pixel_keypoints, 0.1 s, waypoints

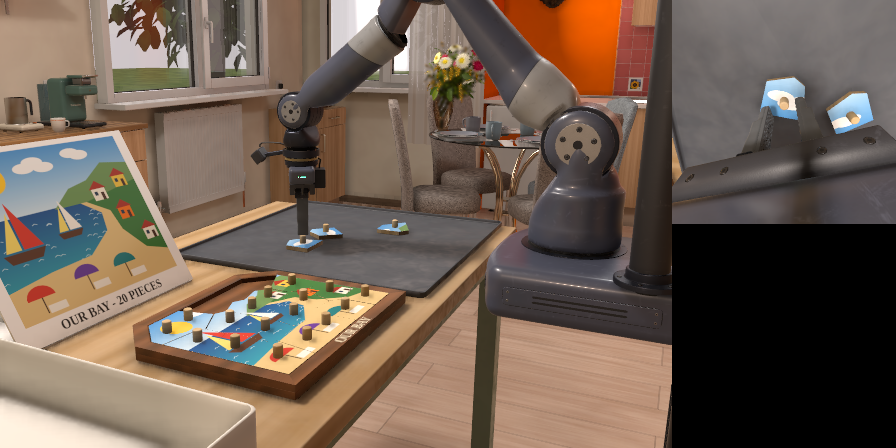R -65 4 1332, 1 97 24, -6 -24 97, 30. Base. Camera 376, 0 -97 -24

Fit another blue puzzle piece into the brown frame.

R465421503 B500500500
